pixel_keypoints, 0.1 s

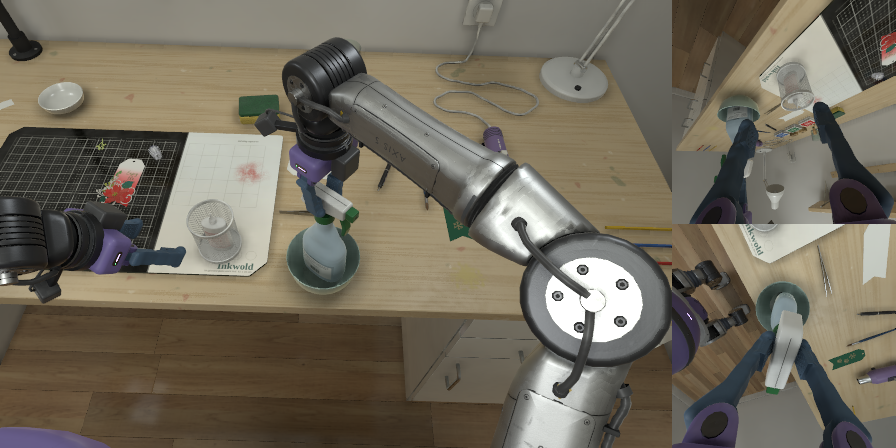R -17 -38 639, -2 55 83, 64 -63 44, 23. L -262 26 622, 29 6 95, -84 -46 29, 70. Camera 740, 2 -55 -83

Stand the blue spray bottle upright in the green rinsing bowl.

R488381513483472519492459503 L246523499
